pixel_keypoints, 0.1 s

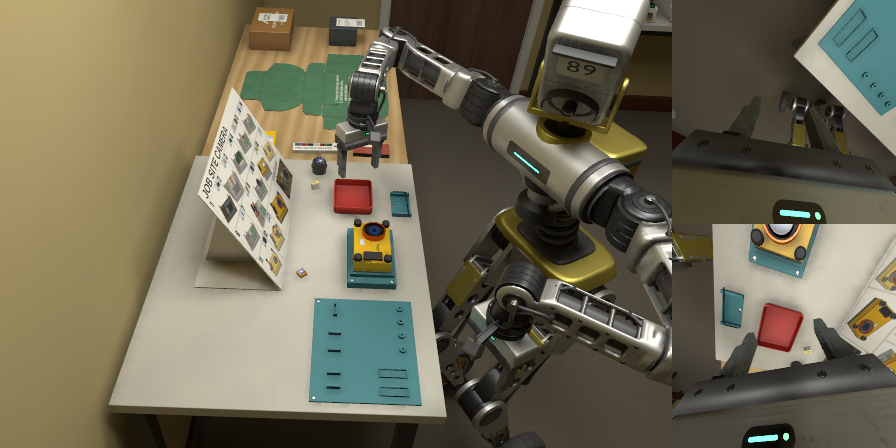R 54 -135 1338, -4 75 66, -88 29 -38, 79. L 262 249 966, -4 74 67, -44 -61 66, 60. Base. Camera 942, 4 -74 -67

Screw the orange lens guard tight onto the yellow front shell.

R519341527533398525498413526 L667650500 B500500500
